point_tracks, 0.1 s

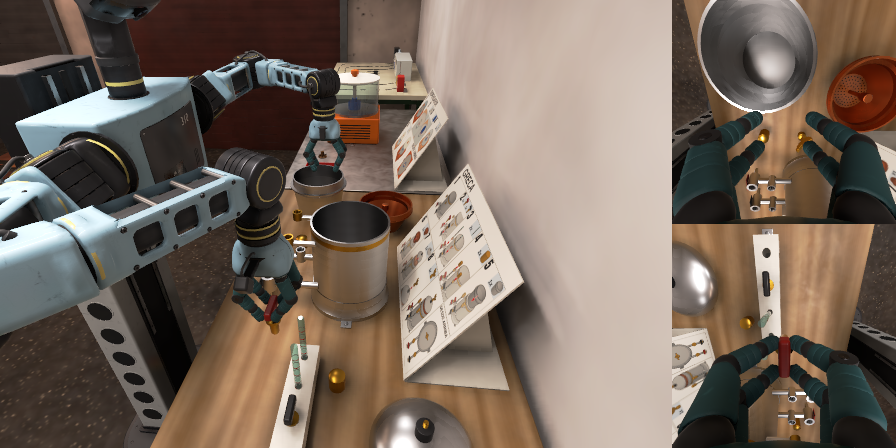R -102 128 581, 2 84 54, -99 -4 10, 7, tips 19 -11 131, 19 12 131, -19 12 131, -19 -12 131. L -29 -169 1052, 2 84 54, 99 4 -10, 44, tips 19 30 131, 19 -30 131, -19 -30 131, -19 30 131. Base. Camera 634, -2 -84 -55
0: (260.1, 242.2, 0.517)
1: (278.6, 304.8, 0.580)
2: (261.8, 303.7, 0.583)
3: (0.019, -0.011, 0.131)
4: (0.019, 0.012, 0.131)
5: (-0.019, 0.012, 0.131)
6: (-0.019, -0.012, 0.131)
10: (323.4, 122.1, 0.987)
11: (336.0, 163.9, 1.049)
12: (313.8, 163.3, 1.056)
13: (0.019, 0.030, 0.131)
14: (0.019, -0.030, 0.131)
15: (-0.019, -0.030, 0.131)
16: (-0.019, 0.030, 0.131)
base: (0.000, 0.000, 0.000)

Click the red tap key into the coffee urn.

0: (259.9, 207.3, 0.564)
1: (274.6, 268.1, 0.629)
2: (263.2, 267.5, 0.631)
3: (0.019, 0.001, 0.125)
4: (0.019, -0.007, 0.121)
5: (-0.019, -0.008, 0.121)
6: (-0.019, 0.008, 0.121)
10: (323.4, 122.0, 0.988)
11: (336.0, 163.9, 1.050)
12: (313.9, 163.3, 1.056)
13: (0.019, 0.030, 0.132)
